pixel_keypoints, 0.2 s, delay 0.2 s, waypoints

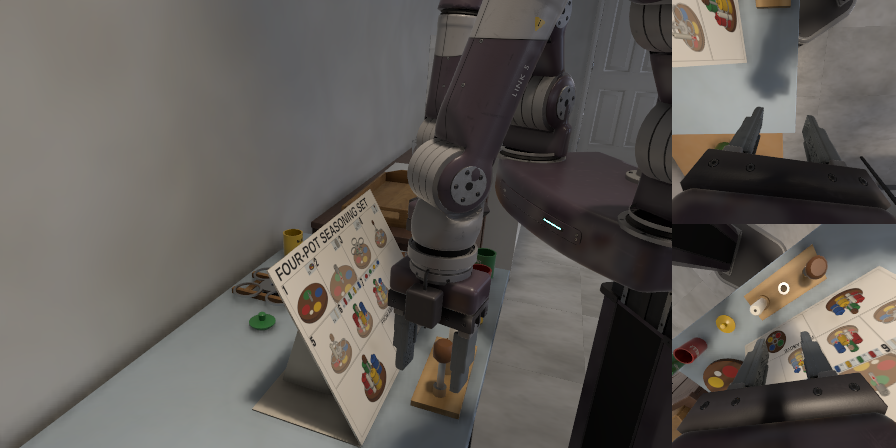R 167 72 863, -1 93 38, -71 26 -65, 46. L 108 161 557, -1 93 37, 82 22 -53, 56. Base. Camera 582, 1 -93 -37

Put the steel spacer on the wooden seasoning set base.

R619533487629624471594630504 L618644519642791529577763506 B500500500
